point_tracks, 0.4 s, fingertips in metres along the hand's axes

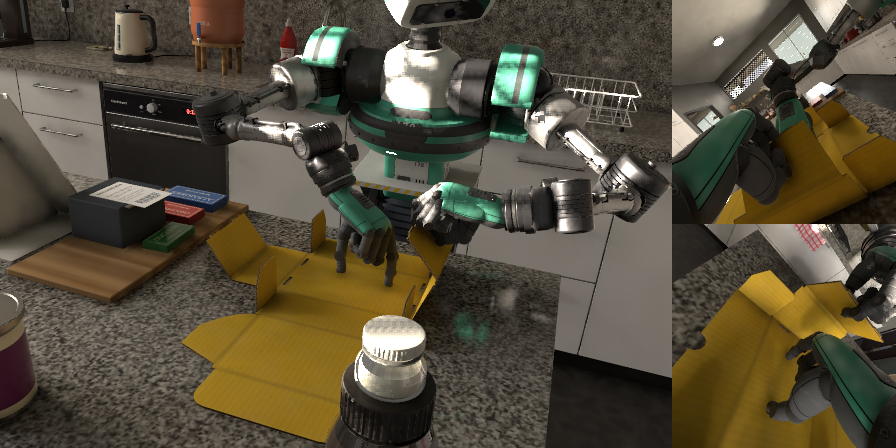R 43 75 979, -14 95 27, 89 24 -38, 42, tips 13 12 125, 13 94 125, 6 44 67, -10 40 59, -21 40 54. L 125 18 909, -62 62 49, 71 70 0, 0, tips 17 -43 94, 19 -52 109, 6 -45 64, -10 -43 56, -22 -42 51. Base. Camera 474, 5 -92 -40
0: (372.9, 198.1, 0.946)
1: (344.3, 264.3, 0.991)
2: (379.2, 274.6, 0.967)
3 thumb: (0.013, 0.012, 0.125)
4 index: (0.013, 0.094, 0.125)
5 middle: (0.006, 0.044, 0.067)
6 ring: (-0.010, 0.040, 0.059)
7 little: (-0.021, 0.040, 0.054)
10: (476.4, 183.2, 0.850)
11: (422.9, 239.9, 0.909)
12: (413.5, 230.5, 0.909)
13 thumb: (0.017, -0.043, 0.094)
14 index: (0.019, -0.052, 0.109)
15 middle: (0.006, -0.045, 0.064)
16 ring: (-0.010, -0.043, 0.056)
17 little: (-0.022, -0.042, 0.051)
base: (0.000, 0.000, 0.000)

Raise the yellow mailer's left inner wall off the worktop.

0: (370.3, 208.3, 0.950)
1: (338.2, 271.7, 0.999)
2: (377.5, 284.7, 0.972)
3 thumb: (0.015, 0.002, 0.125)
4 index: (0.015, 0.092, 0.126)
6 ring: (-0.010, 0.042, 0.060)
7 little: (-0.021, 0.041, 0.055)
10: (483.8, 178.1, 0.842)
11: (449.8, 249.7, 0.897)
12: (425.8, 233.9, 0.900)
13 thumb: (0.017, -0.019, 0.109)
14 index: (0.017, -0.074, 0.106)
15 middle: (0.006, -0.044, 0.071)
16 ring: (-0.010, -0.041, 0.062)
17 little: (-0.022, -0.040, 0.057)
base: (0.000, 0.000, -0.001)
